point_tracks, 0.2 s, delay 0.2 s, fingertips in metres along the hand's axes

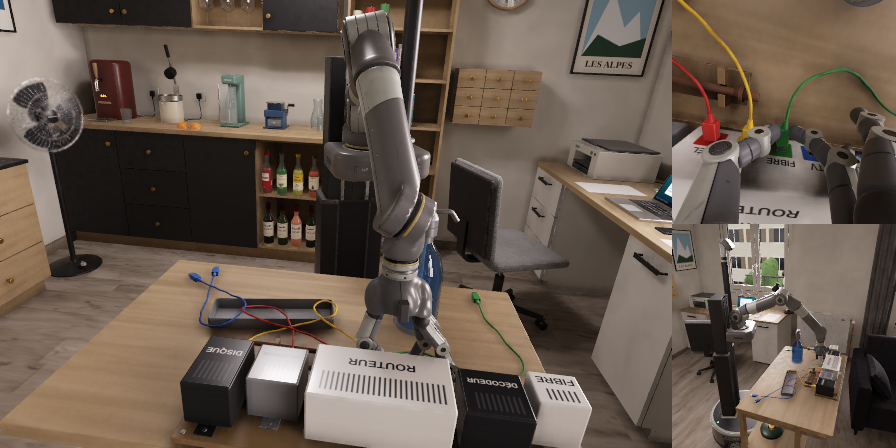R 103 249 757, -2 95 31, 100 1 2, 9, tips 0 -17 175, 30 95 176, 0 16 177, -30 94 176. Base. Camera 1354, 4 -93 -36
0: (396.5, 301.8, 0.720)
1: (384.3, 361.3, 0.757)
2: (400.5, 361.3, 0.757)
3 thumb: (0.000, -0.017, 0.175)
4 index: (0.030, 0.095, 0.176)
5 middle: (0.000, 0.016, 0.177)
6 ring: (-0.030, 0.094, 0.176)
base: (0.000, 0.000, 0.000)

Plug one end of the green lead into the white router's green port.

0: (396.5, 302.4, 0.719)
1: (386.9, 364.4, 0.749)
2: (398.3, 364.5, 0.750)
3 thumb: (0.000, 0.022, 0.151)
5 middle: (0.000, -0.040, 0.134)
